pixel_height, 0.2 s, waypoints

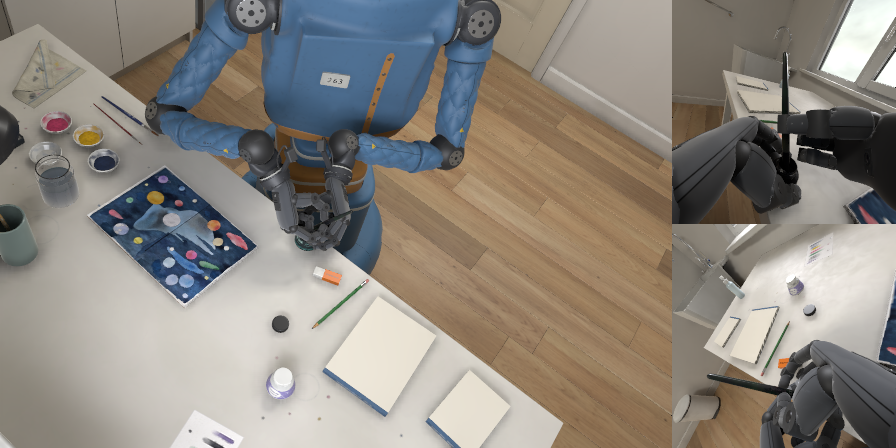R 167 1053 749, 92 39 2, -20 52 -83, 0, tips 18 33 108, 25 53 109, 6 45 64, -14 42 56. L 139 1106 759, -64 55 -55, -65 0 76, 37, tips 17 -17 123, 25 -68 125, 6 -75 125, -14 -43 56. Camera 1138, 14 80 58, 98 -18 0

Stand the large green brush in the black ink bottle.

R325225085500500500501t500499500i500501500m500500500r500500500 L308233031500500500485t500488498i500506499m500506499r500501500
